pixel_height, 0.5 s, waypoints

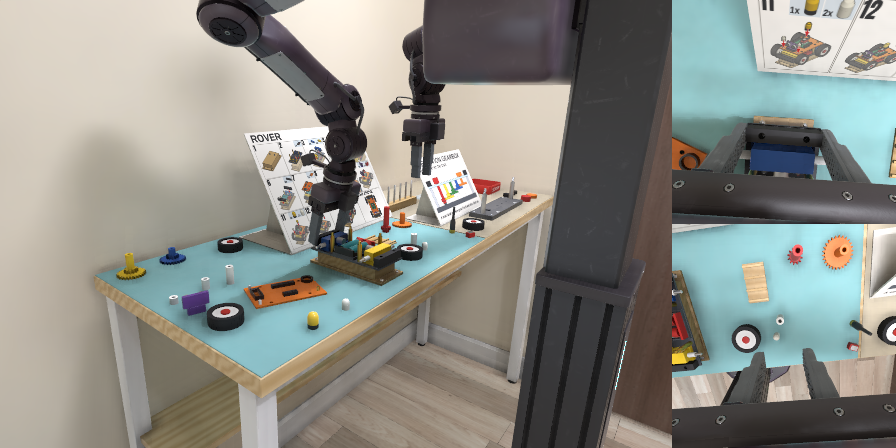R 202 182 1024, 0 100 0, 67 0 75, 38. L -18 304 922, -19 97 16, 65 0 76, 75. Base. Camera 364, 0 29 96, 100 -1 0

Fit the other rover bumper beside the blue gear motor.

R420170182500500500499 L326236051500500500489 B500500500
